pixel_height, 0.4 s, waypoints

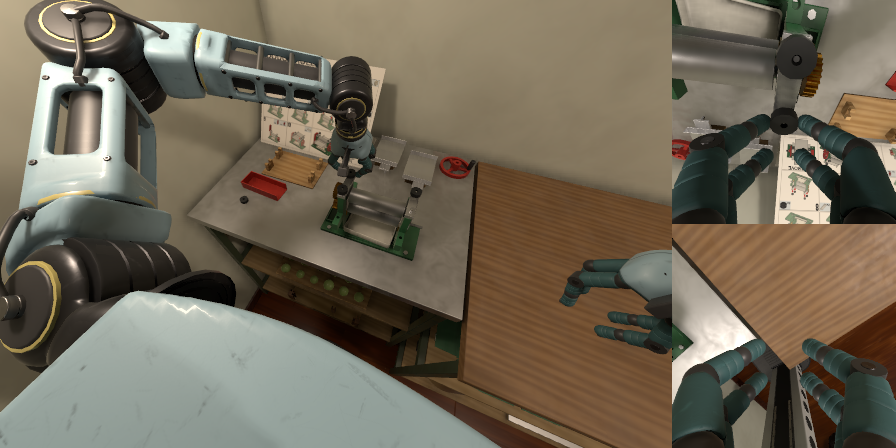R 384 346 81, 0 100 0, 52 0 -86, 32, tips 19 -24 131, 19 24 131, -19 24 131, -19 -25 131. L 40 382 431, 8 95 32, -97 0 25, 23, tips 19 19 131, 19 -20 132, -19 -18 131, -19 18 131. Base. Head 29 56. Camera 561, 0 83 56, 100 0 0

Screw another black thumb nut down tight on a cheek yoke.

R594307214499499499499t500499500i500500500m500501500r500499499 L354166179499572500480t500471485i500542473m500537477r500463477 B500500500 E500500
